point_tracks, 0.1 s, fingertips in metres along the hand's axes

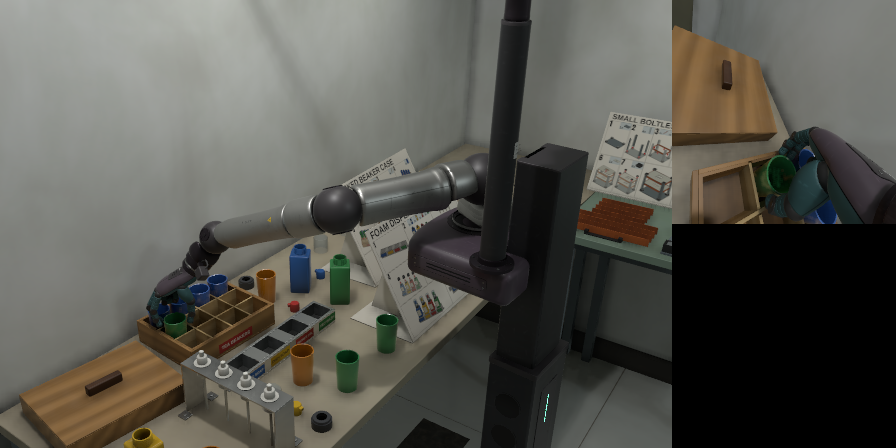R -388 229 1701, 0 90 43, -100 4 -9, 57, tips 15 11 125, 24 82 125, 6 82 125, -10 40 63, -22 40 56. Base. Camera 1026, 0 -90 -43
0: (168.4, 274.5, 1.649)
1: (189.6, 317.3, 1.704)
2: (157.2, 318.9, 1.697)
3 thumb: (0.015, 0.011, 0.125)
4 index: (0.024, 0.082, 0.125)
5 middle: (0.006, 0.082, 0.125)
6 ring: (-0.010, 0.040, 0.063)
7 little: (-0.022, 0.040, 0.056)
base: (0.000, 0.000, 0.000)

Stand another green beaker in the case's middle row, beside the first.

0: (168.1, 270.6, 1.644)
1: (189.3, 313.6, 1.699)
2: (156.9, 315.3, 1.692)
3 thumb: (0.015, 0.010, 0.125)
4 index: (0.024, 0.083, 0.125)
6 ring: (-0.010, 0.040, 0.065)
7 little: (-0.022, 0.040, 0.058)
